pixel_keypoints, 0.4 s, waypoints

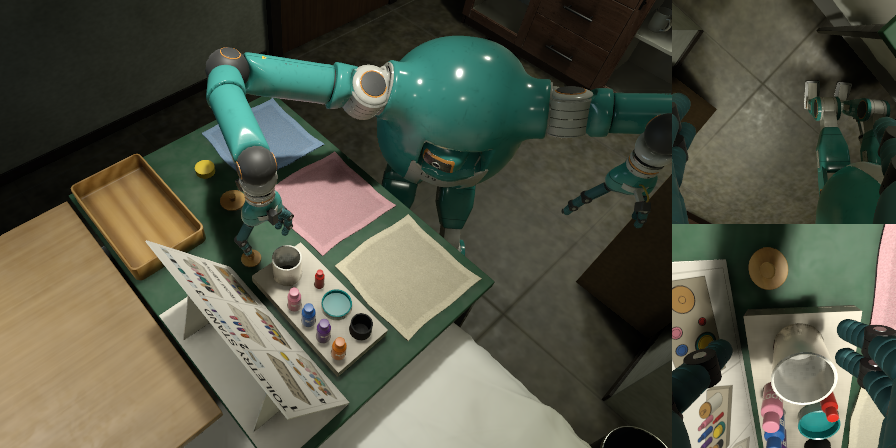R -156 31 1109, -5 58 81, 74 -52 42, 75, tips 0 -47 146, 12 46 147, -12 46 147. L 571 -22 1078, -5 58 81, -99 -13 3, 126, tips 0 75 145, 12 -74 147, -12 -74 147. Base. Camera 1057, 5 -58 -81

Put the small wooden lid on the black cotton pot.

R419468506409531509437504502t500512500i500488500m500488500 L794428500 B500500500
